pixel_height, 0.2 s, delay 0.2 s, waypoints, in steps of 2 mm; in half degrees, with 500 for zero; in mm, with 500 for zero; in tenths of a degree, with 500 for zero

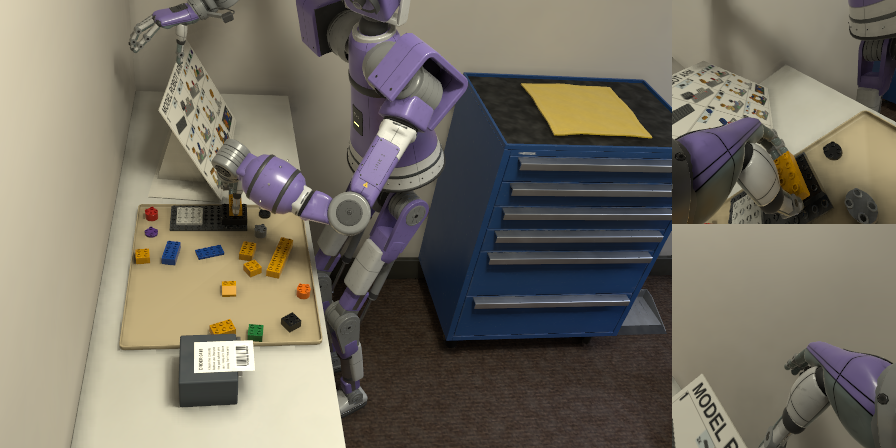R -356 784 1610, -35 92 -19, -82 -39 -42, 96, tips 15 -12 123, 21 106 124, 4 106 125, -13 107 122. L -138 1066 1410, 1 100 0, 15 0 -99, 59, tips 15 -9 124, 23 -82 125, 6 -83 125, -10 -42 56. Base. Camera 1990, 7 62 78, 99 -11 0

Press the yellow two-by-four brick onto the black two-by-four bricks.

R157053603501500499500t500500500r500500500 L234201460500500500486t501486499i500507500m500507499r500500500 B500500500
